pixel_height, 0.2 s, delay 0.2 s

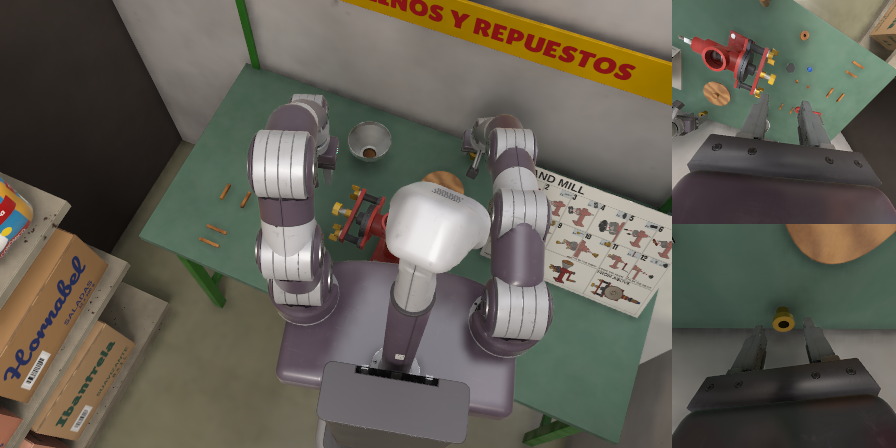R 322 1455 859, 6 94 33, -99 0 17, 52. L -87 1132 617, 0 100 -1, -99 0 17, 42. Base. Camera 1515, -4 91 41, 100 4 0

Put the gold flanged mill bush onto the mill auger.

R474151033500500500500 L315174383500500500500 B500500500
